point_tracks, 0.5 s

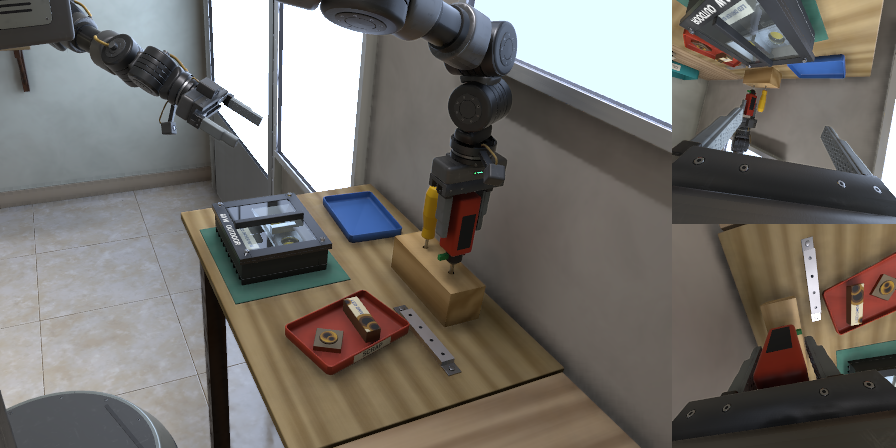R 202 2 1002, -4 86 51, -91 18 -38, 57. L -179 -186 1194, 85 53 2, 28 -47 84, 110. Base. Camera 658, 6 -86 -50
0: (469.7, 157.2, 0.941)
1: (477.5, 220.1, 1.017)
2: (438.5, 228.3, 0.988)
10: (190.8, 94.9, 1.192)
11: (255.8, 117.1, 1.249)
12: (229.1, 139.8, 1.140)
base: (0.000, 0.000, 0.000)

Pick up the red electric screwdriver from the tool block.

0: (470.4, 154.8, 0.939)
1: (471.8, 219.2, 1.010)
2: (445.5, 224.8, 0.991)
10: (190.7, 94.8, 1.192)
11: (255.8, 117.0, 1.249)
12: (229.0, 139.7, 1.140)
